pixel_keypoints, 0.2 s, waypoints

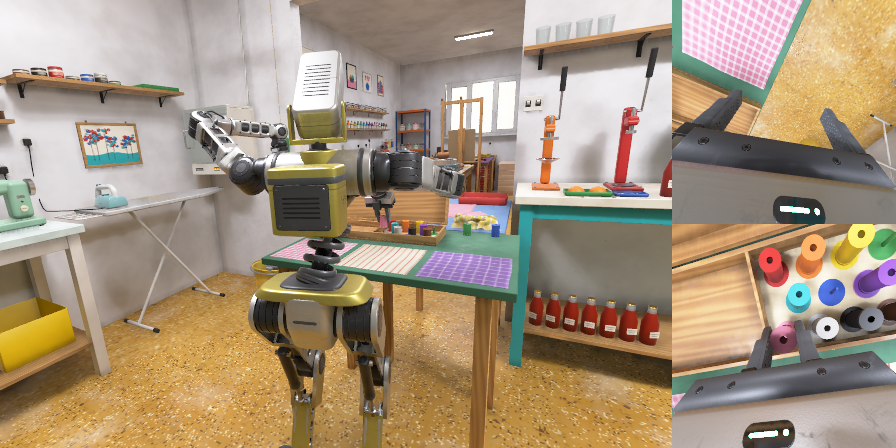R 197 -20 1403, 25 79 57, 88 6 -47, 30. L -213 -154 1371, 5 97 23, -97 -1 26, 110. Base. Camera 399, -5 -97 -23

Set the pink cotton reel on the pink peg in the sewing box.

R541455500542491498551492502 B500500500
